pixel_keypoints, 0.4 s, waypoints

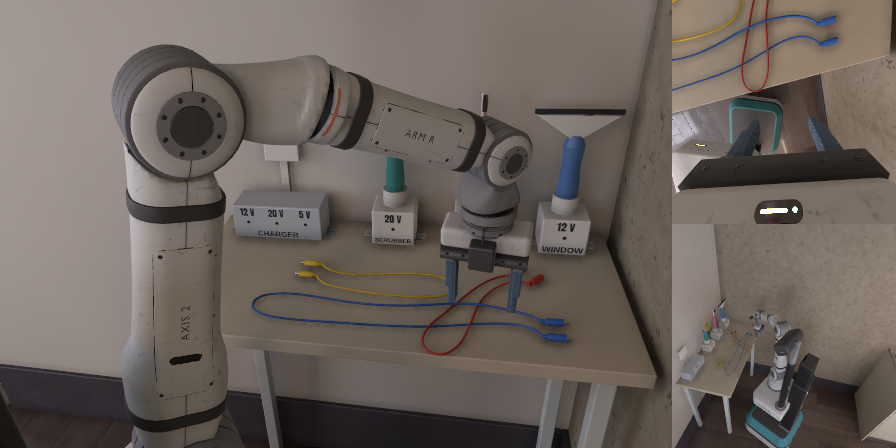R 203 102 794, 8 84 54, 93 13 -34, 70. Base. Camera 648, -6 -87 -49

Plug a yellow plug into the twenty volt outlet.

R594489596574581582604578621 B500500500
